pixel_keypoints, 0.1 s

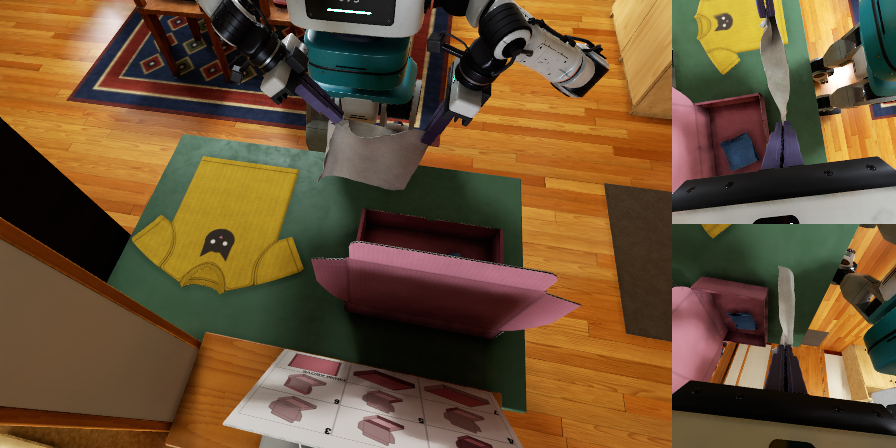R -1 -231 818, 68 46 57, 19 -86 47, 2. L 194 -184 814, -24 41 88, 22 -86 46, 2. Base. Camera 903, -5 -49 -87

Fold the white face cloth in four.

R457278505498340504500332500 L619307499591363497590372501
